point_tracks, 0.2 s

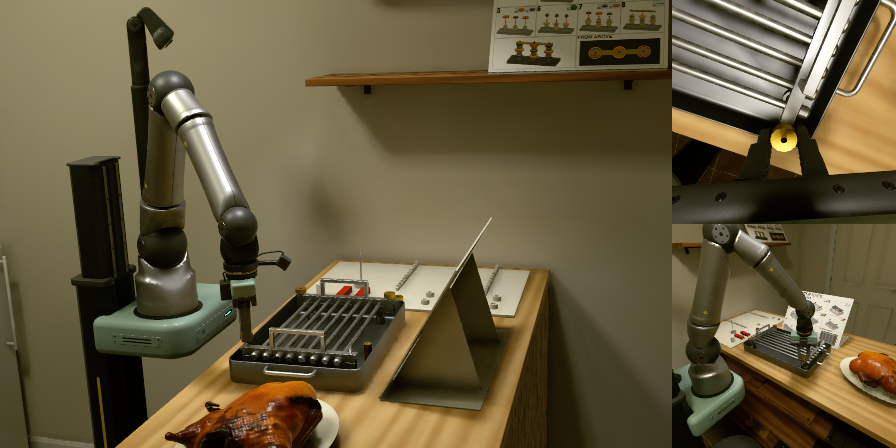R -183 222 1713, 5 97 22, 16 21 -96, 26. Base. Camera 690, -4 -97 -23
0: (240.7, 275.3, 1.687)
1: (244.2, 328.2, 1.735)
2: (245.6, 335.8, 1.691)
base: (0.000, 0.000, 0.000)

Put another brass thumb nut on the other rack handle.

0: (240.9, 277.9, 1.688)
1: (244.7, 332.8, 1.724)
2: (245.4, 336.2, 1.705)
